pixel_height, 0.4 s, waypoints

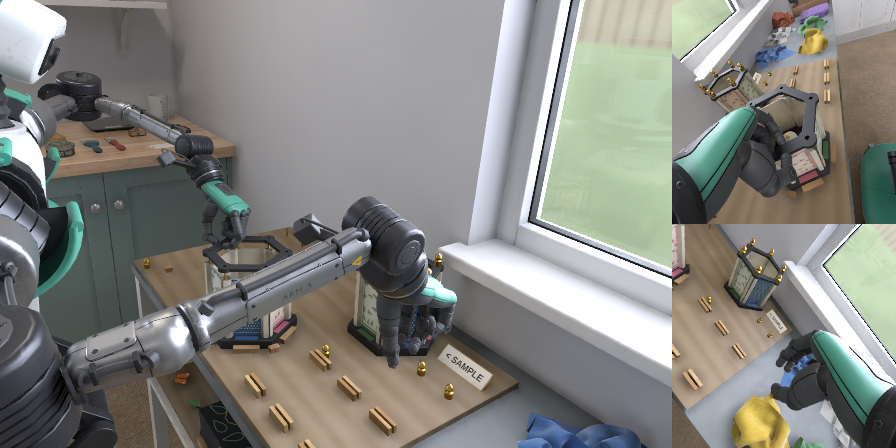R 98 393 553, 1 100 -1, 54 0 84, 24, tips 15 27 124, 23 66 125, 6 66 125, -10 41 66, -21 39 60. L -211 463 969, -9 97 -24, -90 3 44, 5, tips 18 -32 107, 19 -60 109, 6 -44 69, -10 -40 62, -19 -35 59. Base. Camera 637, 2 38 92, 100 -4 0

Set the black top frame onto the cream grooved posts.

R400348244t500500500i500501500m500500500r500500500l500500499 L221255159499500499495t501485491i503518488m500500500r500500500l501500500 B500500500
